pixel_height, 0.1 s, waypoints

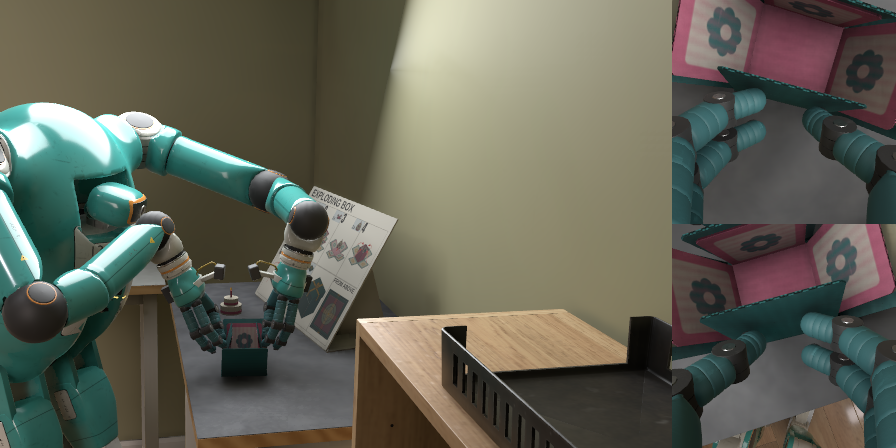R -204 534 1479, 48 88 6, -7 10 -99, 22, tips 0 -20 146, 12 19 147, -12 19 147. L -107 531 1491, -29 96 -4, -33 -6 94, 23, tips 0 21 146, 12 -20 147, -12 -19 147. Base. Camera 593, 1 20 98, 100 -3 0

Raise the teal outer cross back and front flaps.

R221341052502500489501t500500500i500501501m500500499 L263338057499500505499t500500500i500501500m500501500 B500500500
